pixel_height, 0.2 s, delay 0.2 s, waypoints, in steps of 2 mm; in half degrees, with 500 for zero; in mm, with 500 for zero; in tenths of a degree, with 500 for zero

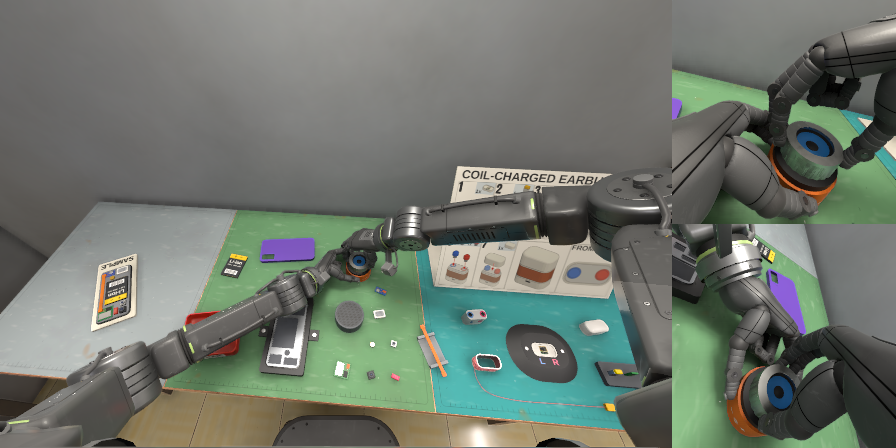R 57 584 359, 1 100 -1, -86 1 52, 44, tips 10 11 104, 20 67 105, 5 69 105, -8 33 49, -18 33 44. L 46 616 362, 86 50 9, 10 0 -99, 57, tips 14 -4 105, 20 -74 105, 6 -73 106, -9 -36 47, -18 -35 43. Base. Camera 1438, 0 77 64, 100 0 0

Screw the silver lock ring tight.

R359259428501557500485t506530493i498483497m500483495r500500501l500501499 L353266411500500500486t504454487i498526496m499519496r501501500l500500500 B500500500
